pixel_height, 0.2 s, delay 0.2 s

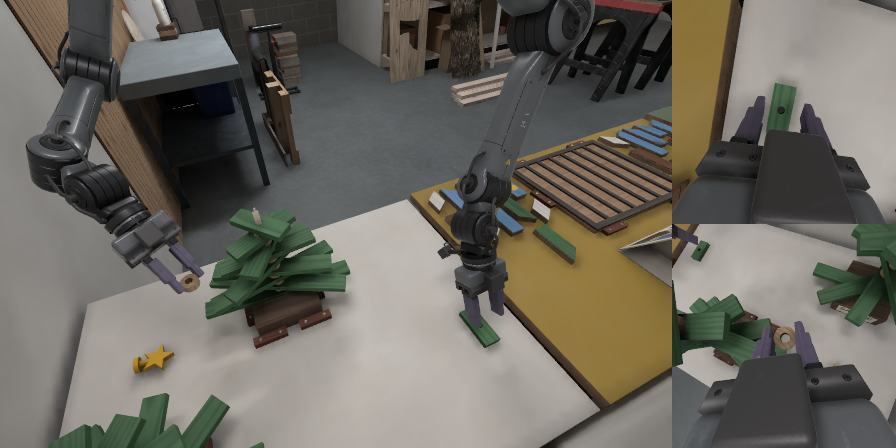R -296 441 320, 58 72 -39, -56 -1 -83, 30. L 293 629 335, 20 87 -46, -91 0 -41, 52. Base. Camera 696, -4 70 71, 100 6 0

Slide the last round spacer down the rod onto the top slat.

R206230329500491500470 L485313066 B500500500
